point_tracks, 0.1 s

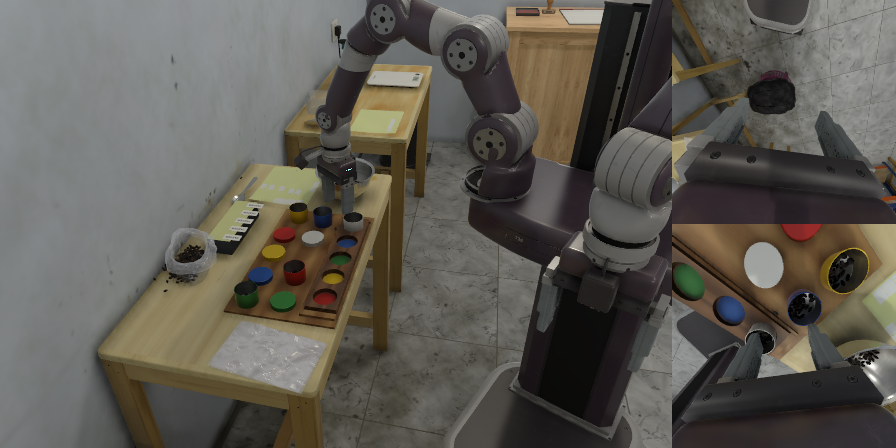R 6 -53 1310, 5 83 55, -59 -42 69, 64. L 299 133 637, 4 83 55, 77 32 -55, 94. Base. Camera 755, -4 -83 -55
0: (335.0, 156.4, 1.244)
1: (347.8, 208.0, 1.281)
2: (327.3, 194.2, 1.339)
10: (613.3, 254.1, 0.571)
11: (641.1, 357.7, 0.606)
12: (541.4, 315.4, 0.668)
base: (0.000, 0.000, 0.000)

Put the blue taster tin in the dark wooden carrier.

0: (324.9, 151.8, 1.255)
1: (334.5, 204.2, 1.288)
2: (321.1, 188.7, 1.354)
10: (613.5, 254.1, 0.570)
11: (641.3, 357.7, 0.606)
12: (541.5, 315.4, 0.668)
